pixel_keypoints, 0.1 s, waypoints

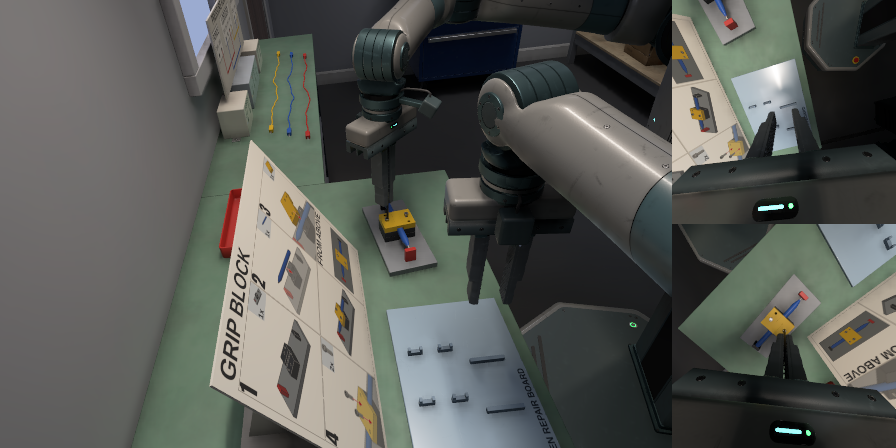R 89 -50 825, 9 77 63, -69 50 -52, 3. L 200 88 582, 9 77 64, 99 -2 -11, 30. Base. Camera 597, -9 -77 -64

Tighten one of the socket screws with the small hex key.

R546374505553457501544462510 L666494500 B500500500
